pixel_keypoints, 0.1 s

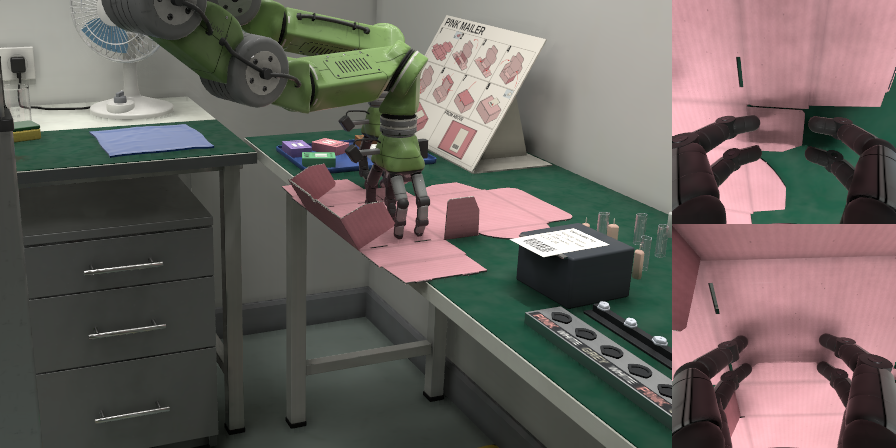R 100 -6 1601, -1 94 33, -40 -31 87, 79, tips 19 -48 147, 18 47 146, -18 48 147, -18 -48 147. L 93 -74 1803, 3 97 23, -39 -20 90, 47, tips 18 32 130, 18 -32 131, -18 -32 130, -18 31 131. Base. Camera 1281, 2 -95 -32

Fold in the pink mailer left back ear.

R559405503571522501543494504t500500500i500504501m500500500r500504502 L548359503540448504558458501t500500501i500500500m500500500r500501500 B500500500
